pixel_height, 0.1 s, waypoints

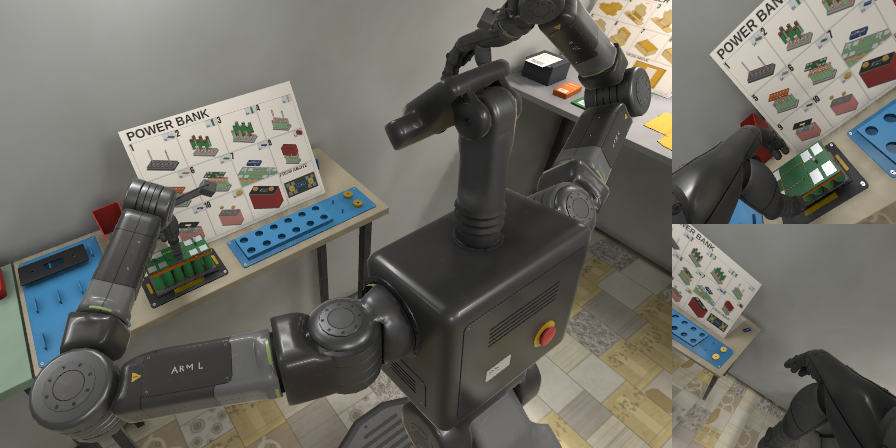R 262 422 879, 0 100 0, -56 0 83, 96, tips 15 -12 123, 21 106 124, 4 106 125, -13 107 122, -28 104 102. L -354 660 666, 1 100 2, 54 1 -84, 60, tips 15 -7 125, 24 -81 126, 6 -81 126, -10 -40 63, -21 -40 57. Base. Camera 761, -1 67 74, 100 2 0

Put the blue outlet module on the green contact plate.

R466084339 L166229142500499500509t500502500i500493500m500493500r500499501l500500502 B500500500
